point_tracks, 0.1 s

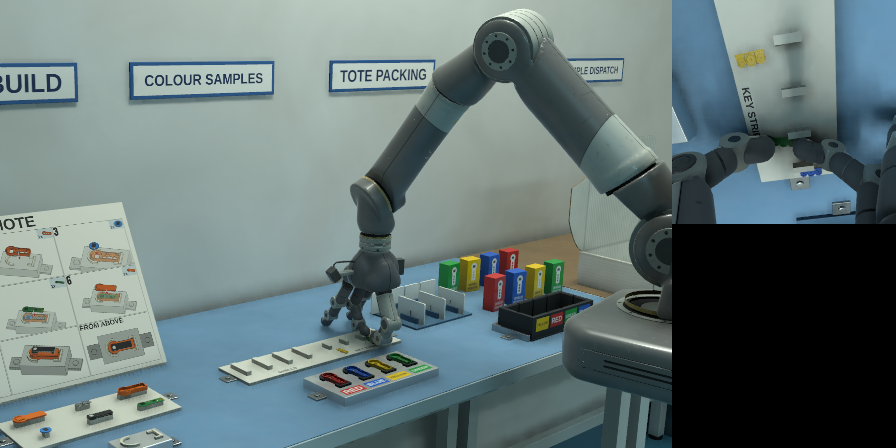R 65 217 1796, -4 97 22, -50 -21 84, 16, tips 0 -21 157, 30 115 165, 0 19 160, -30 119 162. Camera 605, 3 -98 -21
0: (372.3, 276.5, 1.769)
1: (374.2, 340.4, 1.780)
2: (364.0, 334.3, 1.811)
3: (0.000, -0.021, 0.157)
4: (0.030, 0.115, 0.165)
5: (0.000, 0.019, 0.160)
6: (-0.030, 0.119, 0.162)

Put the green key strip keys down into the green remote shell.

0: (372.3, 276.6, 1.769)
1: (373.9, 340.2, 1.781)
2: (364.3, 334.5, 1.810)
3: (0.000, -0.020, 0.158)
4: (0.030, 0.120, 0.161)
5: (0.000, 0.018, 0.160)
6: (-0.030, 0.116, 0.164)
